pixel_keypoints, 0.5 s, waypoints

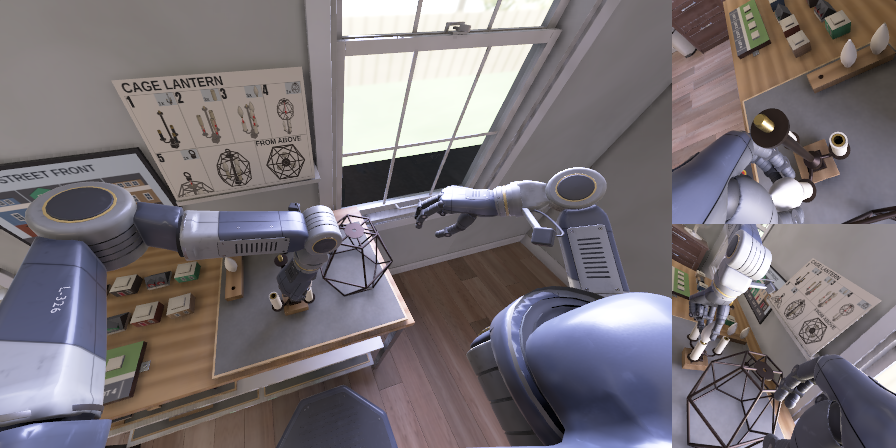R 221 8 524, -32 53 79, -86 -51 0, 36, tips 15 21 124, 23 72 125, 6 72 125, -10 40 66, -21 39 59. L -81 150 582, 24 43 87, 85 -53 2, 28, tips 16 -25 124, 24 -67 125, 6 -69 125, -11 -43 56, -22 -42 51. Base. Camera 706, 0 -68 -74

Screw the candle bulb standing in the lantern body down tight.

R633456500602512500584496500t500500500i500500500m500500500r500500500l500500499 L447567500478576498458594499t499507500i500493500m500494500r500501502l501501500
